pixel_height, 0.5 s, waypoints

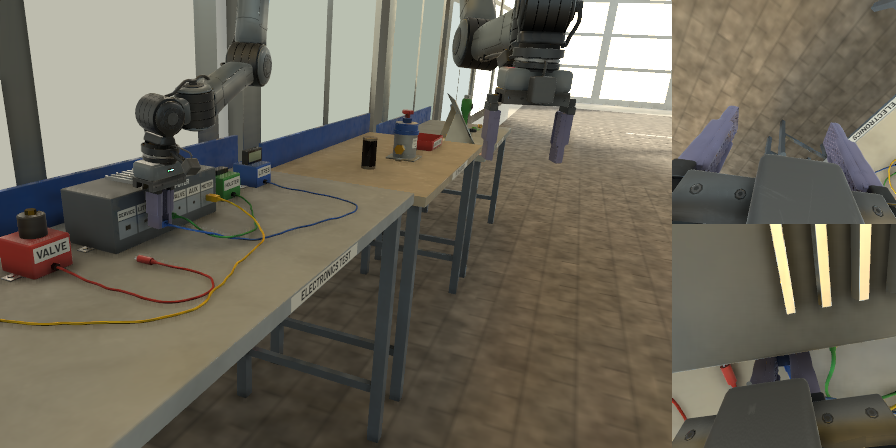R -332 352 1005, -7 100 3, 41 0 91, 17. L 291 148 805, 0 100 0, -100 0 0, 94. Base. Camera 404, 2 32 95, 100 -5 0

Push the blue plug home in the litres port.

R147215055502499504483 L521152257 B500500501
